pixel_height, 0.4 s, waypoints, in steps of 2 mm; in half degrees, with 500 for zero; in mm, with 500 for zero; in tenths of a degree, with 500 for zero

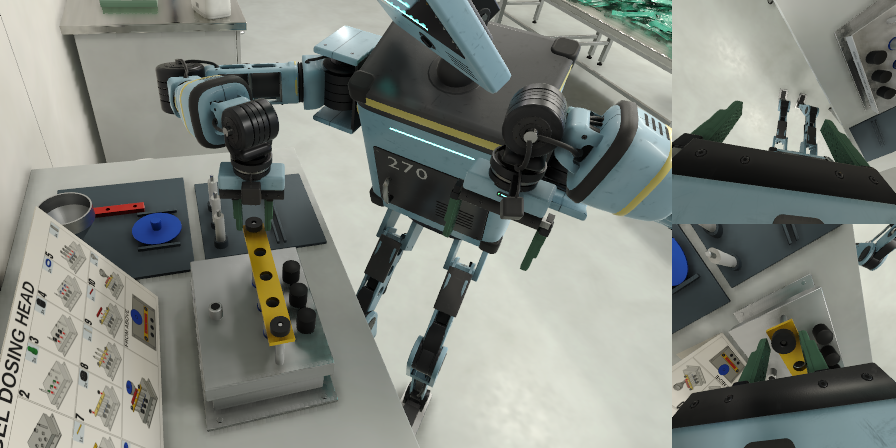R -101 624 708, 0 100 -1, 100 0 8, 41. L 267 490 542, 1 100 1, -86 0 52, 110. Base. Camera 1612, 6 65 75, 100 -8 0

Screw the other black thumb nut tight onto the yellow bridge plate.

R253222494500570499480 L486243561499500501500 B500500500
